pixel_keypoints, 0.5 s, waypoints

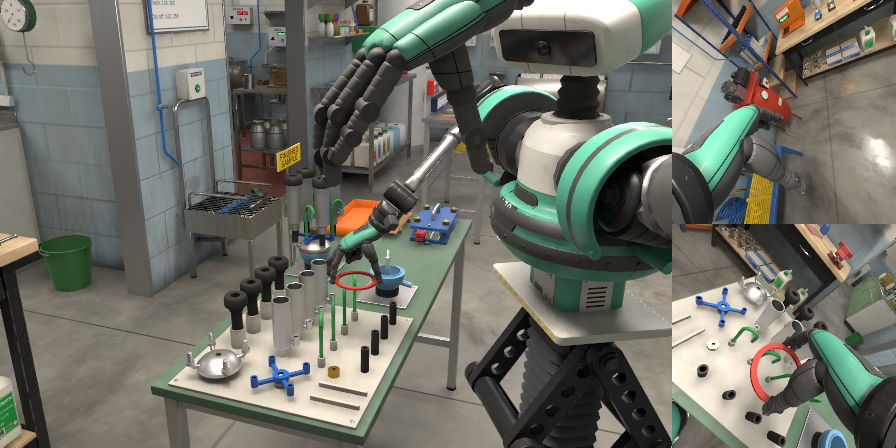R 46 127 1428, 3 94 33, -99 -1 12, 93, tips 15 -9 124, 24 99 125, 6 100 126, -10 41 56, -22 41 51. L 54 -48 464, 1 94 33, 99 -5 10, 96, tips 15 12 123, 21 -106 124, 4 -106 125, -13 -107 122, -28 -104 102. Base. Camera 780, -1 -94 -34

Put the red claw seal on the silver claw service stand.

R532475586546549567519534600t500517503i499491502m500493500r500502499l501499500 L573156500 B500500500
